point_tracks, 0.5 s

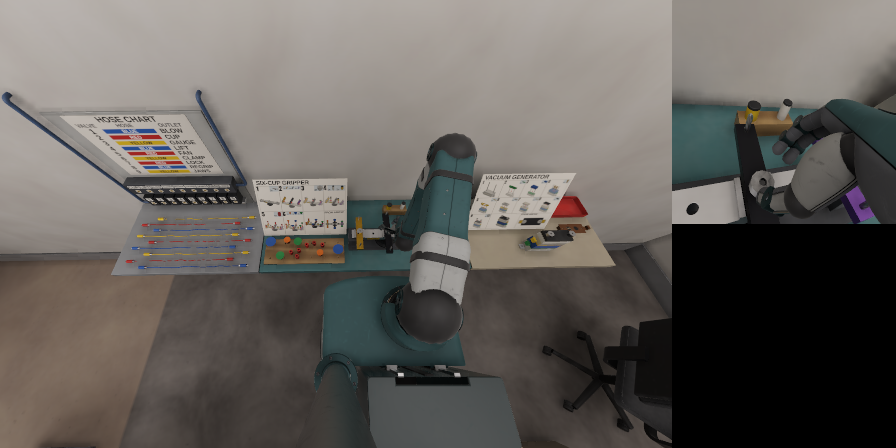R 256 18 1029, -25 23 94, 63 -70 34, 37, tips 14 21 124, 24 73 125, 7 73 125. Head 0 62. Camera 1037, 0 -47 -88
0: (404.9, 220.7, 0.916)
1: (387.4, 231.4, 1.019)
2: (394.1, 222.7, 1.038)
3: (0.014, 0.021, 0.124)
4: (0.024, 0.073, 0.125)
5: (0.007, 0.073, 0.125)
head: (0.001, 1.083)

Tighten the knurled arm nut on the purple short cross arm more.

0: (409.3, 215.8, 0.911)
1: (398.2, 231.2, 1.013)
2: (402.1, 220.6, 1.032)
3: (0.015, 0.021, 0.124)
5: (0.007, 0.074, 0.125)
